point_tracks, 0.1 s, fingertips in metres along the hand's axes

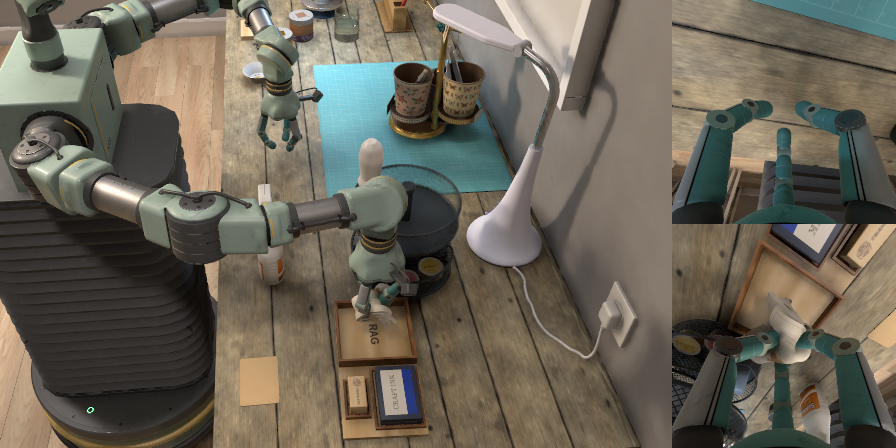R 69 138 1237, 0 72 69, -100 4 -4, 18, tips 0 -13 146, 13 14 144, -18 7 145. L -130 -201 1669, -1 72 69, 73 48 -49, 30, tips 0 23 147, 20 -12 147, -21 -12 147. Base. Camera 1065, 0 -72 -69
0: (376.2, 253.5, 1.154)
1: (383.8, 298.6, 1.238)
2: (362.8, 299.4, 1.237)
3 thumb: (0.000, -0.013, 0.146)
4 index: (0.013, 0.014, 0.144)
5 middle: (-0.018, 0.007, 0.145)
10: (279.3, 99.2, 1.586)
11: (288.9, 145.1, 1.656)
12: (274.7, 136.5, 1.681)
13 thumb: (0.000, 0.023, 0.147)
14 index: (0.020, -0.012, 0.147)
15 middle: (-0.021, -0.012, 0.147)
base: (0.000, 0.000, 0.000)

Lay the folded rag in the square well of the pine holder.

0: (376.4, 257.3, 1.159)
1: (379.9, 302.1, 1.243)
2: (366.9, 302.7, 1.242)
3 thumb: (0.000, 0.002, 0.138)
4 index: (0.002, 0.002, 0.136)
5 middle: (0.001, 0.000, 0.136)
10: (279.3, 99.2, 1.586)
11: (288.9, 145.2, 1.656)
12: (274.7, 136.6, 1.681)
15 middle: (-0.020, -0.012, 0.147)
